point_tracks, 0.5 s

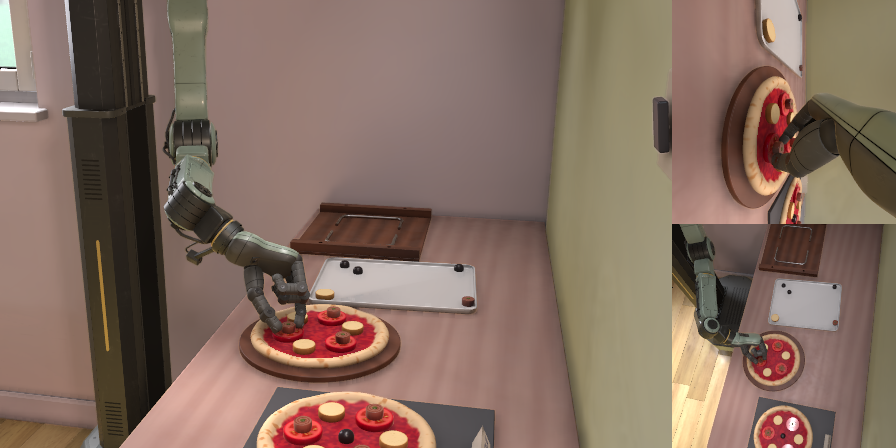R -85 166 1345, 28 89 -37, 91 -12 41, 9, tips 20 36 149, 20 77 151, 8 53 85, -13 49 76. Camera 1404, 0 -96 -30
0: (268.1, 256.5, 1.389)
1: (277.7, 320.8, 1.339)
2: (293.5, 317.8, 1.351)
3: (0.020, 0.036, 0.149)
4: (0.020, 0.077, 0.151)
5: (0.008, 0.053, 0.085)
6: (-0.013, 0.049, 0.076)

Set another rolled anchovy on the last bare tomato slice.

0: (268.1, 253.6, 1.387)
1: (275.8, 318.2, 1.336)
2: (295.3, 314.7, 1.350)
3: (0.020, 0.030, 0.149)
4: (0.020, 0.083, 0.151)
